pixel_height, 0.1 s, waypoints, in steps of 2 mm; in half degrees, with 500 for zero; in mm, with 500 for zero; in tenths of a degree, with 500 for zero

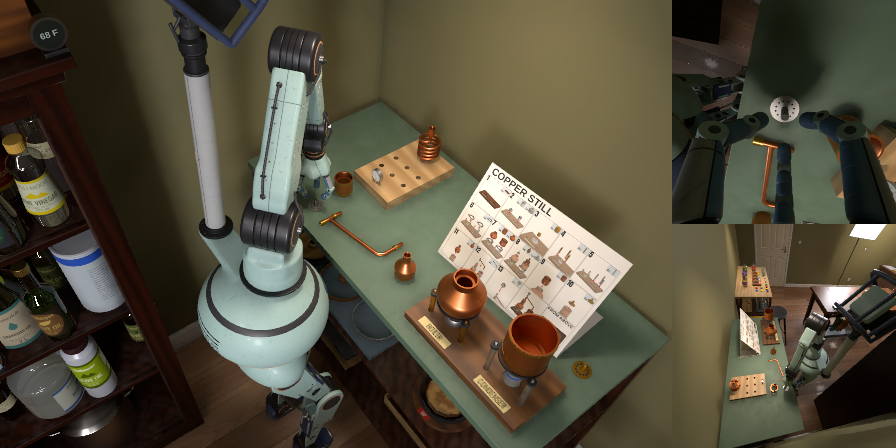R -59 1230 1205, 0 100 0, 91 0 42, 41, tips 0 -29 147, 24 14 147, -24 14 146. Base. Camera 2157, 0 75 66, 100 0 0

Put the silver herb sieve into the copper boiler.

R314192460501499500501t500500500i500500500m500500500 B500500500
